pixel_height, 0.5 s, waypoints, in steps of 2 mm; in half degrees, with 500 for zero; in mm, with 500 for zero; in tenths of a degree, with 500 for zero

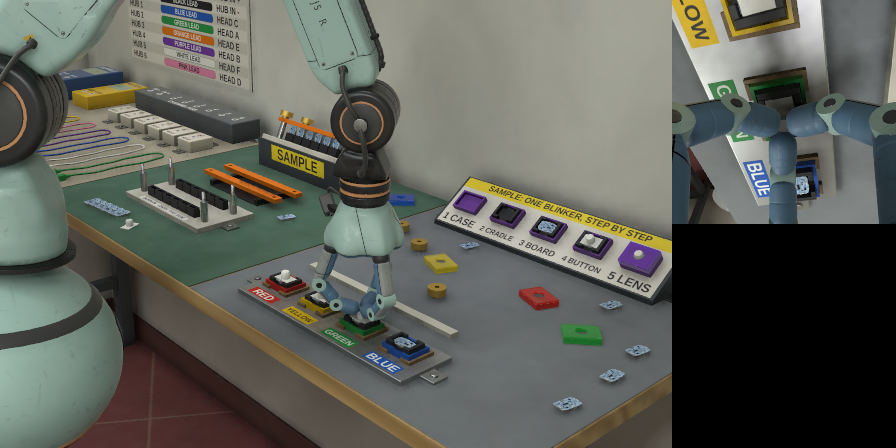R 33 499 983, -1 100 0, 100 1 -1, 6, tips 0 -11 132, 9 5 133, -10 5 132. Base. Camera 1327, 0 36 93, 100 0 0

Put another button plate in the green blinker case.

R362312414500500500508t500495500i504503500m496502500
